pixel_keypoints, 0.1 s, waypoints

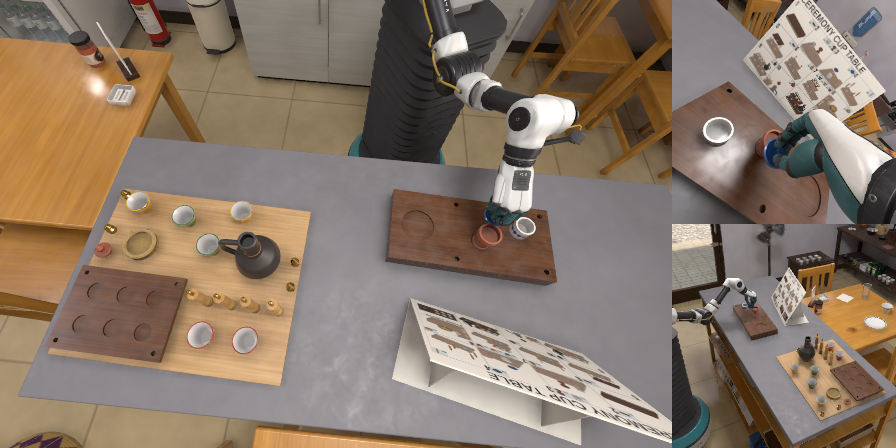R 381 -27 725, -3 40 92, -1 92 -40, 6, tips 16 36 125, 24 56 125, 6 56 126, -10 43 56, -22 42 51. Base. Camera 791, 3 -40 -91

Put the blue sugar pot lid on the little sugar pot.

R734448513696480509698491513t499511496i499495498m500493497r500499501l500500500 B500499500
